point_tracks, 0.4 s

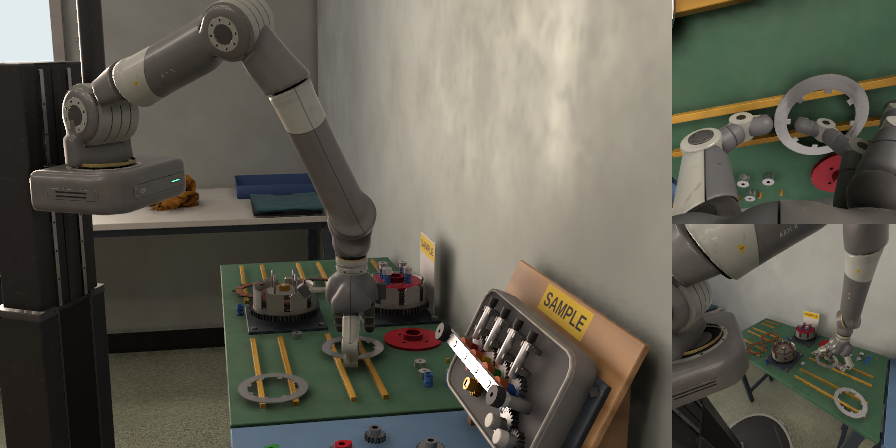R 31 257 1535, 1 97 25, 7 -25 97, 26, tips 0 -26 158, 30 125 157, 0 24 160, -30 125 157. Base. Camera 594, -1 -98 -22
0: (350.9, 297.3, 1.505)
1: (350.6, 361.0, 1.513)
2: (351.7, 351.1, 1.558)
3: (0.000, -0.026, 0.158)
4: (0.030, 0.125, 0.157)
5: (0.000, 0.024, 0.160)
6: (-0.030, 0.125, 0.157)
base: (0.000, 0.000, 0.000)

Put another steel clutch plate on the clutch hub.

0: (351.0, 297.2, 1.505)
1: (350.8, 359.7, 1.519)
2: (351.6, 352.3, 1.552)
3: (0.000, -0.021, 0.158)
5: (0.000, 0.017, 0.160)
